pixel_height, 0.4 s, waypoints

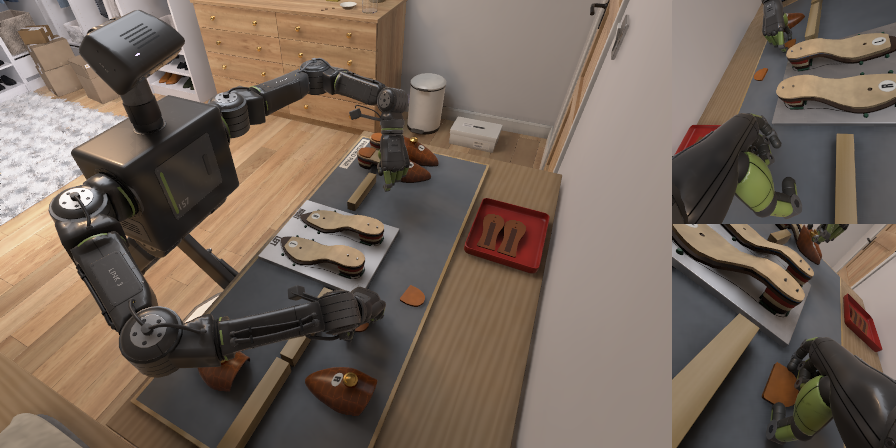R 12 767 483, 1 100 0, 46 -1 89, 28, tips 16 17 107, 16 76 107, 6 43 69, -10 41 62, -22 40 56. L 100 686 885, -12 99 7, -12 -9 99, 27, tips 16 -18 106, 16 -76 108, 6 -44 74, -9 -40 66, -22 -39 59. Base. Camera 775, -3 69 72, 100 5 0

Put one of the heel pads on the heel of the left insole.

R357321010500500500485t500505498i501497499m500500500r500500500l500500500 L382182089500500500499t500500500i500500500m500500500r500500500l500500500 B500500500
